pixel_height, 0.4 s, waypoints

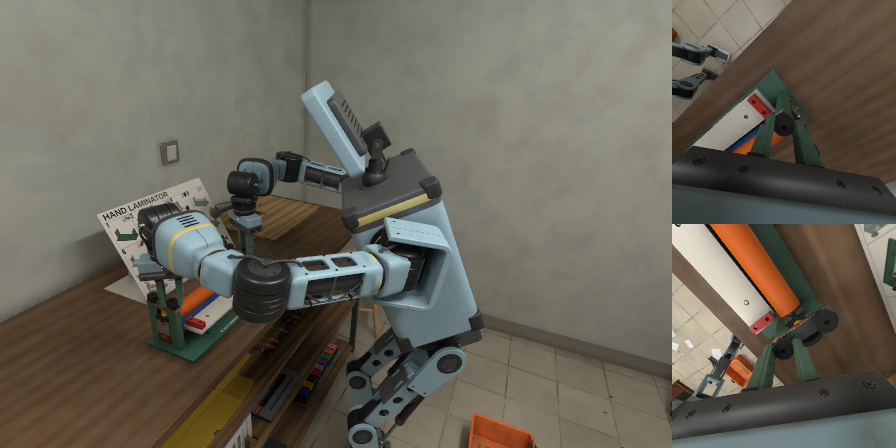R -244 559 1036, 0 100 0, -69 0 72, 26. L -362 559 759, 0 100 0, -96 0 -27, 26. Base. Camera 719, 2 41 91, 100 -5 0

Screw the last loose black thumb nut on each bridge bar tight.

R244248159499605501475 L171299160500603500474 B500500500
